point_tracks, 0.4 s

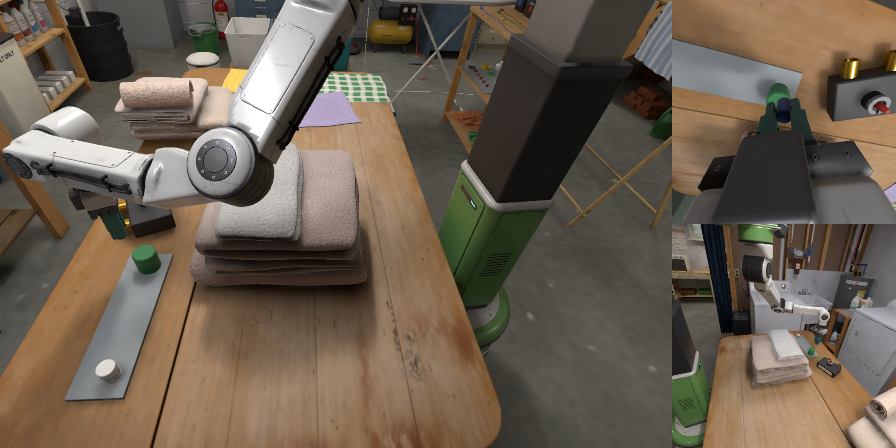R -463 9 766, -5 72 69, -48 -63 61, 21. Base. Camera 693, 5 -72 -69
0: (93.6, 182.1, 0.683)
1: (117.9, 233.5, 0.753)
2: (115.8, 221.1, 0.779)
base: (0.000, 0.000, 0.000)

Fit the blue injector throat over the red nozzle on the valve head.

0: (99.7, 159.6, 0.715)
1: (117.1, 210.9, 0.784)
2: (125.5, 199.7, 0.811)
